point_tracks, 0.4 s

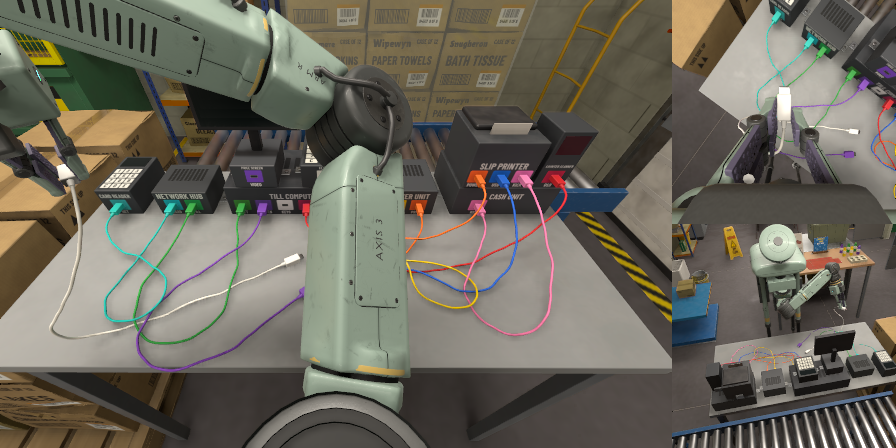R -332 -65 347, -24 43 87, 80 -42 42, 16. Base. Head 0 45. Camera 496, 0 -71 -71
0: (-25.0, 84.9, 0.242)
1: (42.0, 174.2, 0.339)
2: (78.0, 164.1, 0.354)
base: (0.000, 0.000, 0.000)
head: (0.000, 0.785)

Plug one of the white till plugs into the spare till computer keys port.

0: (127.7, 89.2, 0.306)
1: (164.3, 162.6, 0.410)
2: (179.4, 160.1, 0.415)
